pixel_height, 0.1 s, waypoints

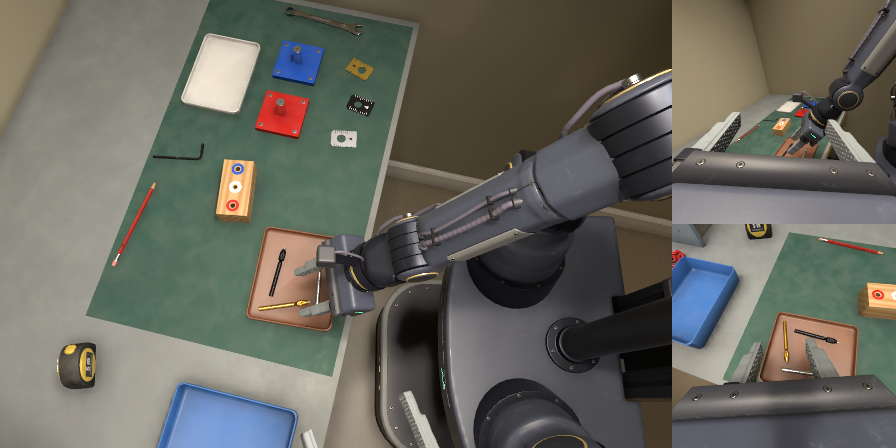R -45 815 168, -67 73 -10, -14 0 99, 55. L 29 611 -18, -36 7 93, 91 26 33, 110. Camera 919, 0 95 33, 100 0 0

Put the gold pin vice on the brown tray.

R305289110500500500500 L359421308500500500500
